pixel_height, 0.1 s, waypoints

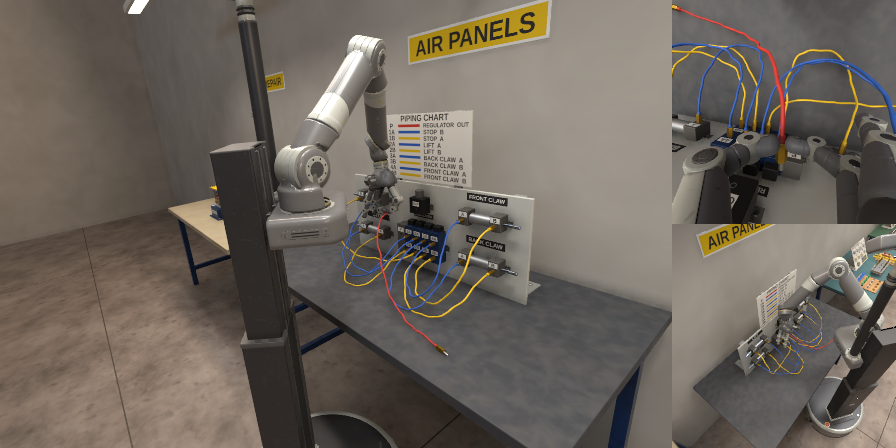R 164 427 1384, 6 99 -15, -66 15 73, 5, tips 0 -17 158, 30 101 174, 0 11 160, -30 101 174. Base. Camera 701, -3 31 95, 100 10 0

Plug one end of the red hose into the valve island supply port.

R390216248499506498495t500517488i500500500m500472480r500500500
